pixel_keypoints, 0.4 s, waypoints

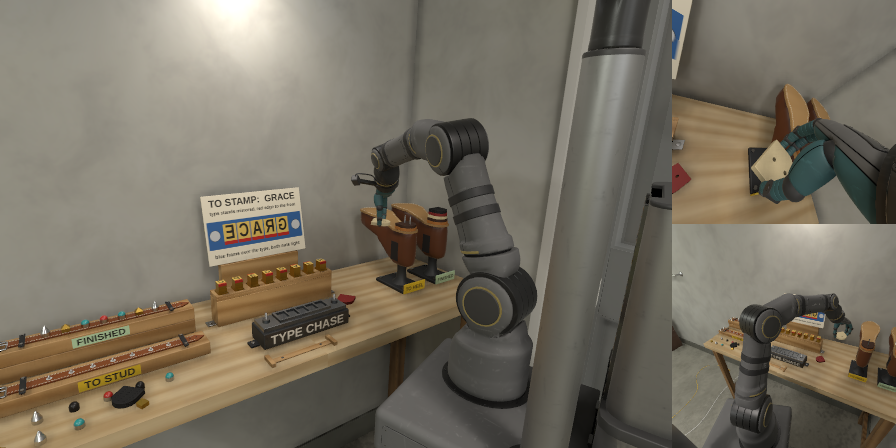R 125 -12 1159, -3 97 26, 16 -25 96, 46, tips 13 10 104, 18 69 105, 3 69 105. Base. Camera 527, 2 -97 -26

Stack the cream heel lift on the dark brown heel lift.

R567410554560472566569468542t501520496i499487498m500492499 B500500500
